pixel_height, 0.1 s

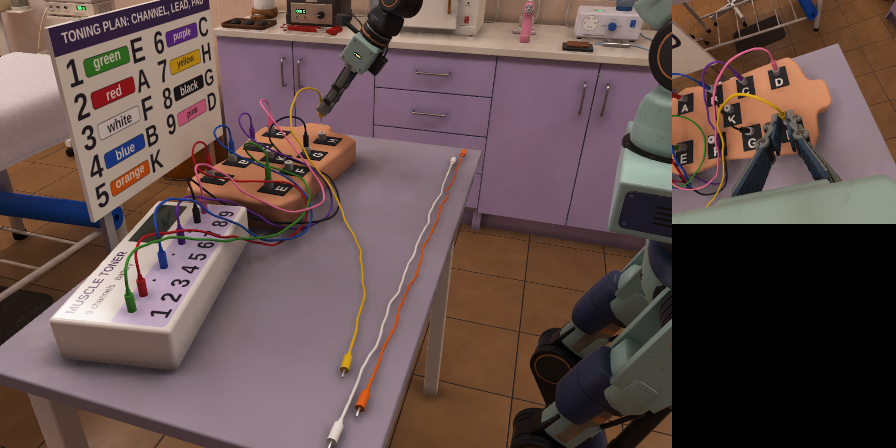R -22 402 1258, -53 83 19, 35 1 94, 10. Base. Camera 549, 0 49 87, 100 1 0

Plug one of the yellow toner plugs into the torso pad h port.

R326110133500500501496 B500500500
